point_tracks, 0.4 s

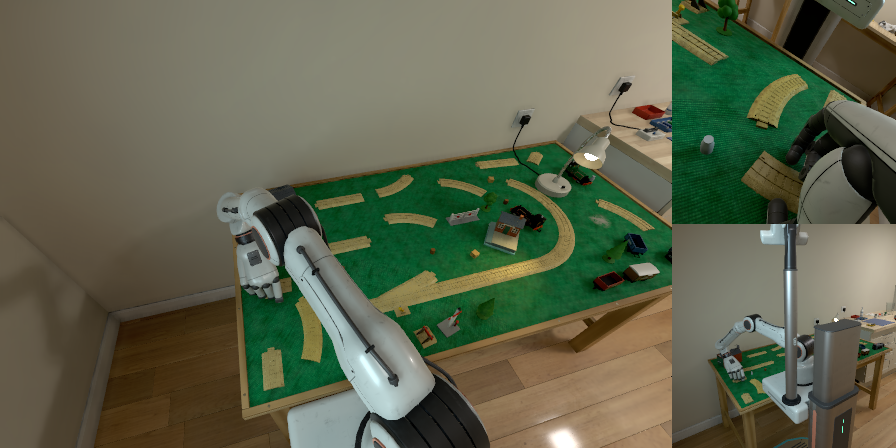R -188 205 1004, 13 63 76, 34 69 -63, 29, tips 23 31 156, 23 103 158, 9 61 105, -14 57 94, -30 55 85. Base. Head -16 47. Camera 1617, 0 -68 -73
0: (265.3, 266.9, 0.913)
1: (274.9, 280.3, 1.020)
2: (278.3, 292.9, 0.988)
3: (0.023, 0.031, 0.156)
4: (0.023, 0.103, 0.158)
5: (0.009, 0.061, 0.105)
6: (-0.014, 0.057, 0.094)
7: (-0.030, 0.055, 0.085)
base: (0.000, 0.000, 0.000)
head: (-0.275, 0.817)

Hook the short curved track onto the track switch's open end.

0: (265.5, 267.7, 0.917)
1: (275.4, 282.0, 1.021)
2: (278.3, 293.1, 0.993)
3: (0.024, 0.036, 0.155)
4: (0.024, 0.097, 0.157)
